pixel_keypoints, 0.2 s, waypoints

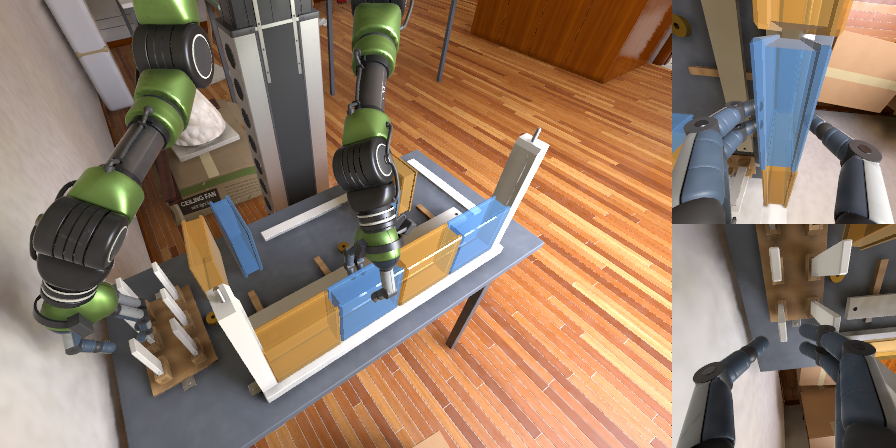R -352 189 560, 7 65 76, 84 -44 31, 33, tips 0 -26 146, 12 24 147, -12 24 147. L 58 112 641, -10 71 70, 53 63 -57, 44, tips 0 30 144, 12 -31 146, -12 -31 147. Base. Camera 706, -3 -67 -74

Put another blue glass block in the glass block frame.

R242617500273679501302656499t500500500i500500500m500500500 L541523500537601506522572493t500478493i500519495m500519495 B500500500
